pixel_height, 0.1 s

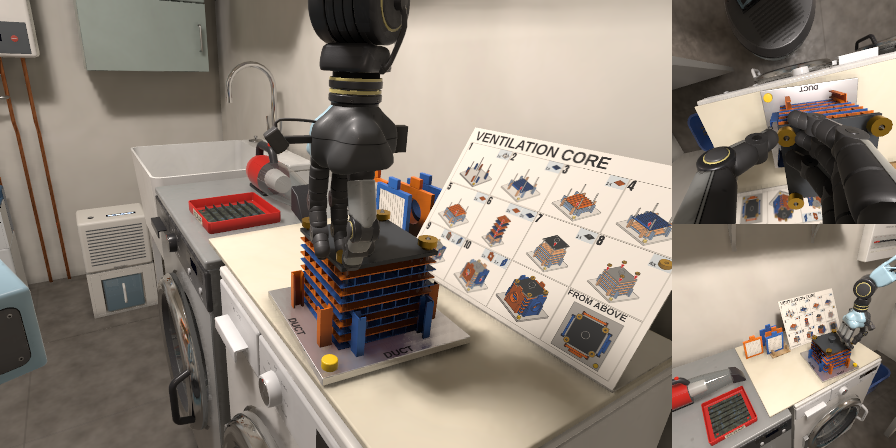R 22 226 511, 0 100 0, -24 0 97, 21, tips 0 -20 175, 30 13 176, 0 25 179, -30 13 176. Base. Camera 402, 1 36 93, 100 -3 0

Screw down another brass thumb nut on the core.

R347245176500551500485t500509497i500500500m500488497r500500500 B500500500
